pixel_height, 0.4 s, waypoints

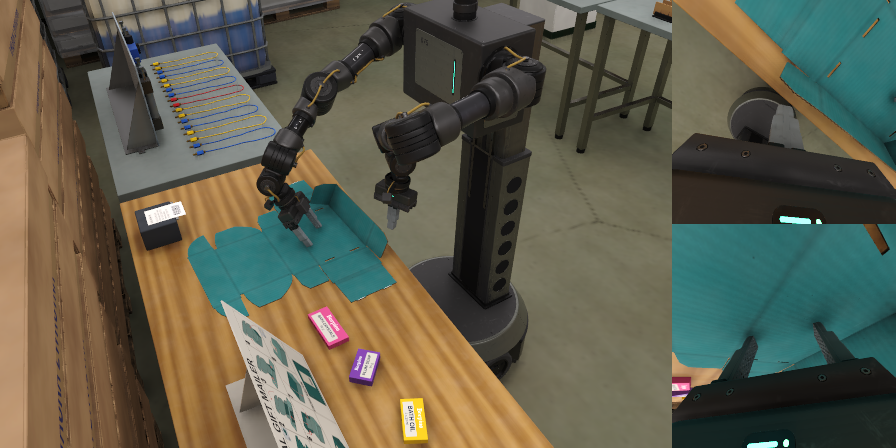R -146 1099 1348, 49 86 -15, 28 0 96, 79. L 87 1035 1292, -12 99 -7, -80 -6 60, 0. Base. Camera 1117, -4 62 78, 100 7 0

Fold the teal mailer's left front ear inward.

R312235007501500501501 L384240036492502515500 B500500500
